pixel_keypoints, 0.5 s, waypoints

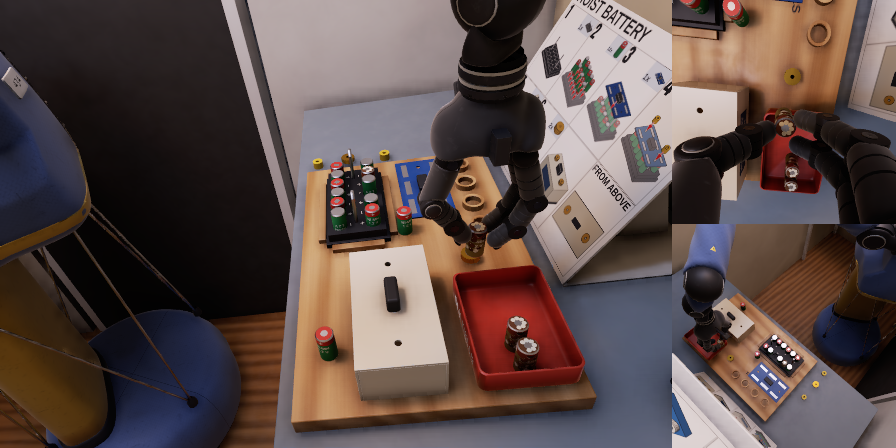R 170 4 551, 14 75 65, 99 -14 -5, 15, tips 0 -20 176, 15 19 178, -15 17 177. Base. Camera 515, -15 -76 -64

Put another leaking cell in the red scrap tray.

R681399442660535448678531449t500502499i500497499m500500500 B500500500
